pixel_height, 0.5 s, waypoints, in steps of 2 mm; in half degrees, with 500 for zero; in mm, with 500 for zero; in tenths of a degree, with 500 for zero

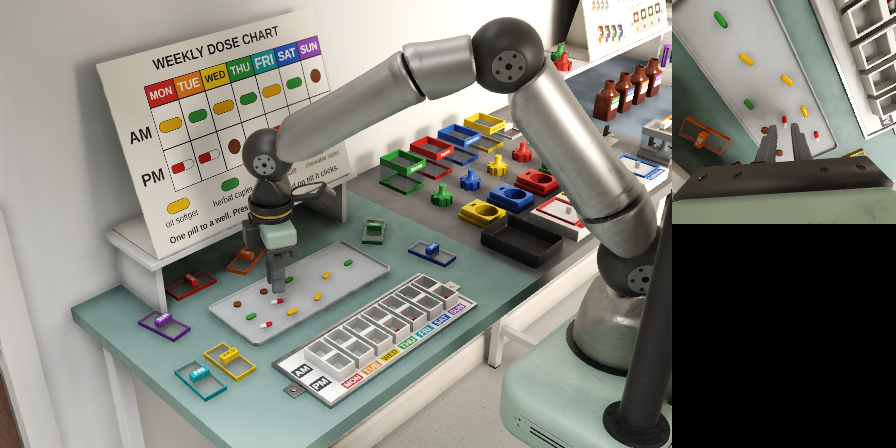R -102 717 1037, 0 100 -1, 33 -1 -94, 19. Base. Camera 1616, 0 51 86, 100 1 0

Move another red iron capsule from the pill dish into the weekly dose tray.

R276295434500497500500
